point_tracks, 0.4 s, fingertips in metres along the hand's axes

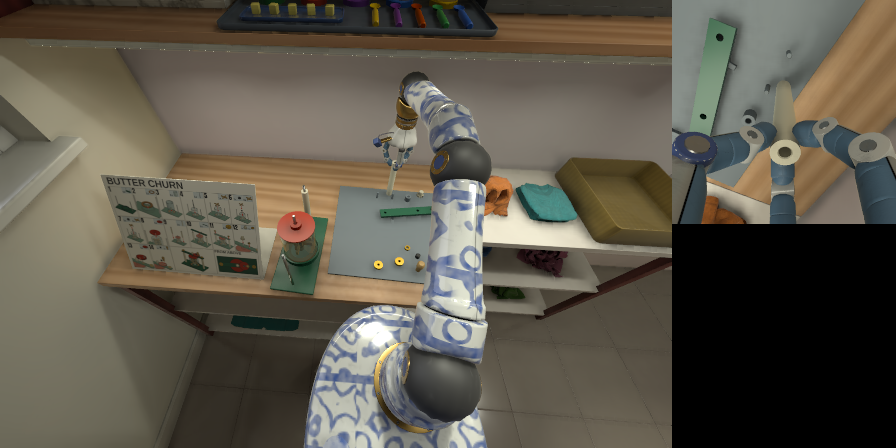R 200 -201 851, 0 58 81, 8 -81 58, 13, tips 0 -14 146, 14 8 146, -13 6 145. Base. Camera 737, 0 -58 -81
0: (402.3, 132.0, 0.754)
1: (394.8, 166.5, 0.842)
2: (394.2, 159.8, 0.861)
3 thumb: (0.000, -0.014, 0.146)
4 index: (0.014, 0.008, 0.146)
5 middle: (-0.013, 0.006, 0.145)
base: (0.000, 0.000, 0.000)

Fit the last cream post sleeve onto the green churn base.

0: (404.6, 123.1, 0.729)
1: (396.5, 158.2, 0.821)
2: (396.1, 154.2, 0.832)
3 thumb: (0.000, 0.003, 0.135)
4 index: (-0.011, -0.007, 0.128)
5 middle: (0.010, -0.006, 0.129)
